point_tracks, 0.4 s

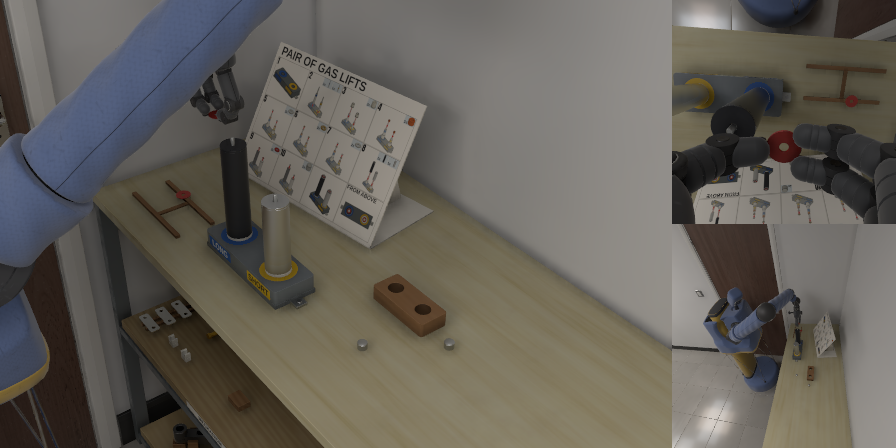R -221 -203 1759, -1 82 58, -59 -47 66, 18, tips 0 -24 159, 15 17 160, -15 17 160. Base. Camera 1114, 0 -82 -57
0: (211.4, 53.9, 1.690)
1: (220.9, 117.5, 1.747)
2: (210.5, 109.4, 1.772)
3: (0.000, -0.024, 0.159)
4: (0.015, 0.017, 0.160)
5: (-0.015, 0.017, 0.160)
base: (0.000, 0.000, 0.000)

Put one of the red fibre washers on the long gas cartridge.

0: (224.3, 45.3, 1.634)
1: (233.6, 111.1, 1.691)
2: (223.7, 103.7, 1.714)
3: (0.000, -0.022, 0.158)
4: (0.015, 0.016, 0.159)
5: (-0.015, 0.015, 0.160)
